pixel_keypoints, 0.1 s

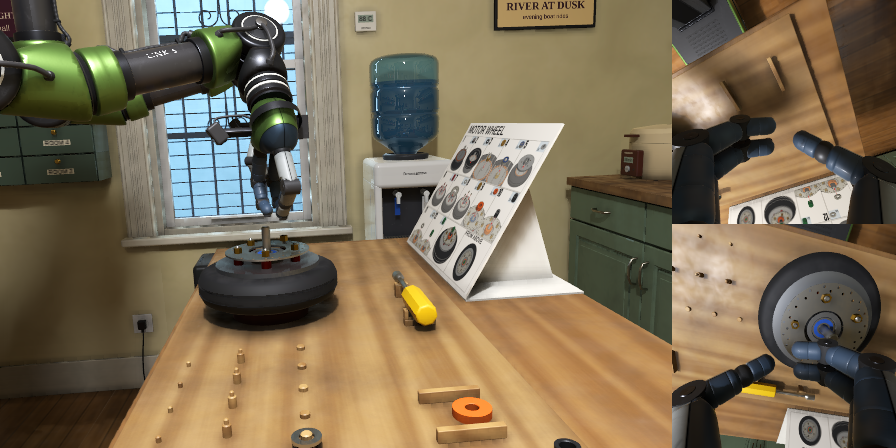R -76 -9 743, 4 98 18, -38 -15 91, 16, tips 0 -17 130, 12 16 131, -12 16 131. L -133 -91 1155, 4 98 18, 42 -18 89, 16, tips 0 17 129, 12 -16 131, -12 -16 131. Base. Camera 284, -4 -98 -18

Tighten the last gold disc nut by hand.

R438354520450490520436485519t500501500i500500500m500500500 L431345500440432502429435498t500500500i500500500m500501500 B500500500
